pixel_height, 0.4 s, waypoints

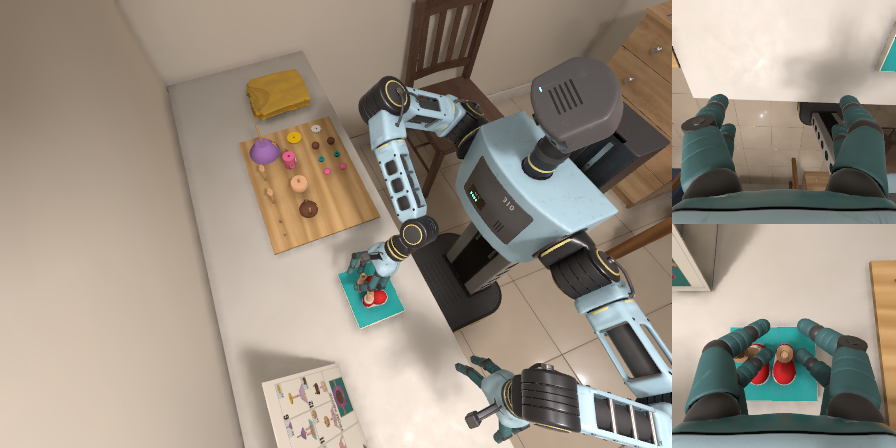R 46 828 267, -57 79 -23, -37 0 93, 27, tips 19 -22 131, 19 22 131, -19 20 130, -19 -21 130. L 284 735 -8, 0 100 0, -39 0 92, 112, tips 19 66 131, 19 -66 131, -19 -66 131, -19 66 131. Base. Camera 945, -2 89 46, 100 2 0

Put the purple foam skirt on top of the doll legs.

R358266174500500500501t500500500i500500500m500501501r500499501 L486396210500500500500 B500500500
